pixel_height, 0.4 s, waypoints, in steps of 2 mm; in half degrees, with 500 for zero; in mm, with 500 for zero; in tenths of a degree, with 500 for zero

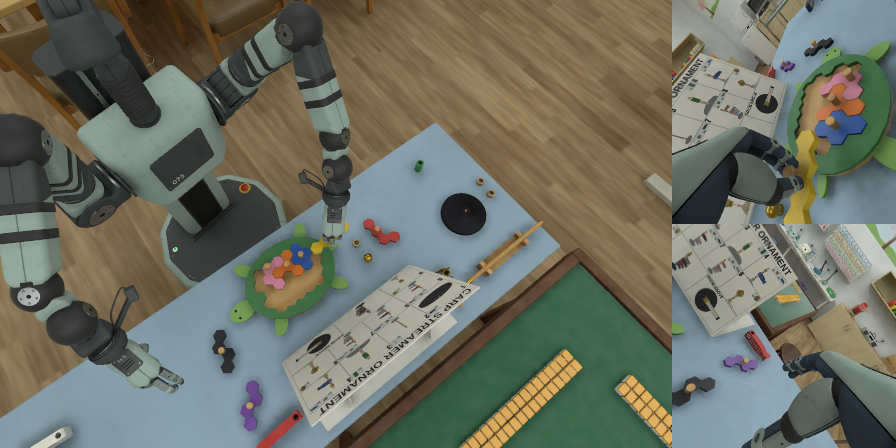R -340 839 35, 0 100 0, 73 0 -68, 81, tips 13 -11 103, 20 89 104, 5 90 105, -8 33 56. L -13 987 361, 1 100 0, 7 0 100, 6, tips 13 -30 104, 20 -49 105, 5 -49 105, -8 -35 50. Base. Camera 1797, 0 93 37, 100 0 0

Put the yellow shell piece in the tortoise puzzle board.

R159364479500500500500t500500500i500500500m500500500r500500500 L308269403500506500494t501491497i499505499m500505498r500499498 B500500500
